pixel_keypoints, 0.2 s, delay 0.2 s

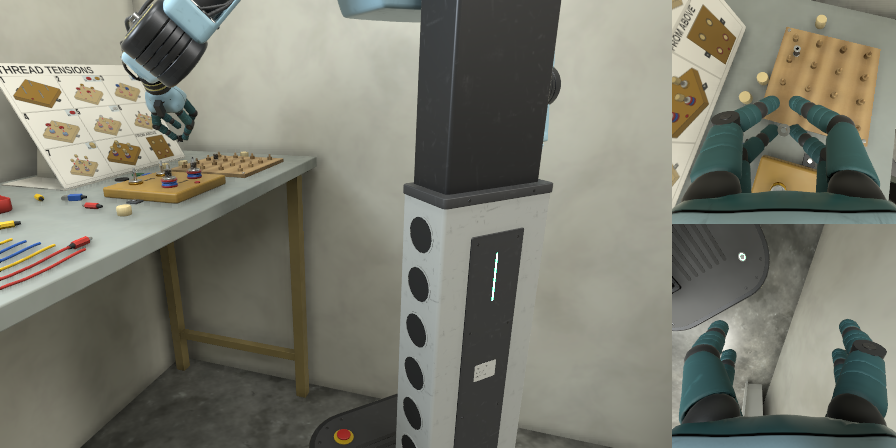R 362 190 1155, -7 86 50, 0 -50 87, 112, tips 19 -66 131, 19 66 131, -19 66 131, -19 -66 131. L -377 -229 1102, 5 53 85, 100 1 -6, 9, tips 19 13 131, 19 -12 131, -19 -14 132, -19 13 132. Base. Camera 1076, -1 -95 -31

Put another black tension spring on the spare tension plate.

R652552500648636500634586500t500500500i500500500m500500500r500500500 L304298380317362392306363383t500500500i500500500m500504498r500496498 B500500500
